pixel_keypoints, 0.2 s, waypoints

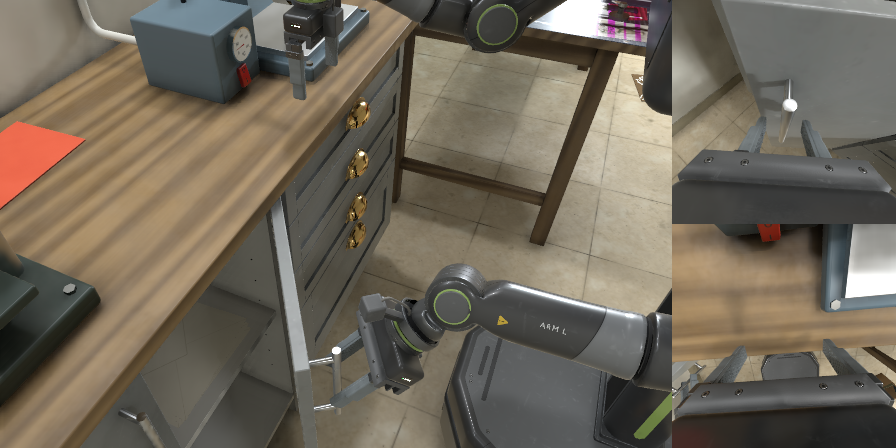R -33 -251 881, 2 71 71, 42 -65 64, 110. L 2 210 712, -69 60 42, -17 -69 70, 50. Camera 1344, -2 -71 -71

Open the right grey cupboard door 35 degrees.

R476169500462304500496250500 L582646484510682485520752484
